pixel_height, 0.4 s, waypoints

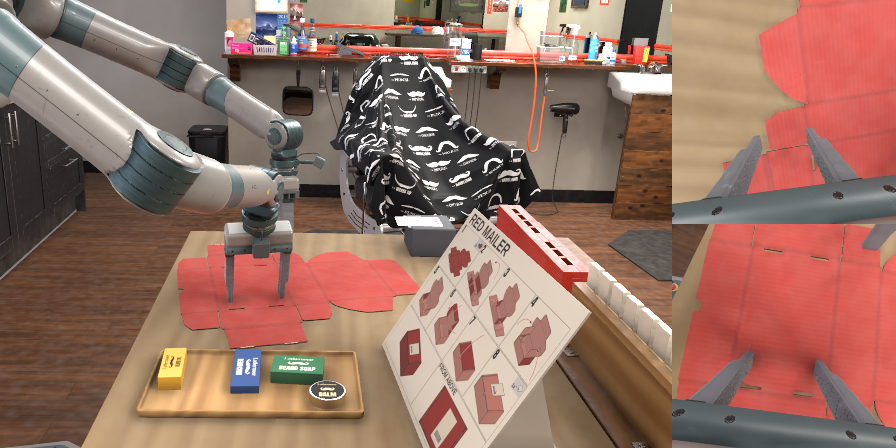R -148 576 1301, -7 96 27, 97 0 25, 95. L -107 551 1557, 2 100 -7, 25 -8 -97, 70. Base. Camera 594, 1 31 95, 100 -3 0

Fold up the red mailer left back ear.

R254299002500500500501 L285245031500500500500 B500500500
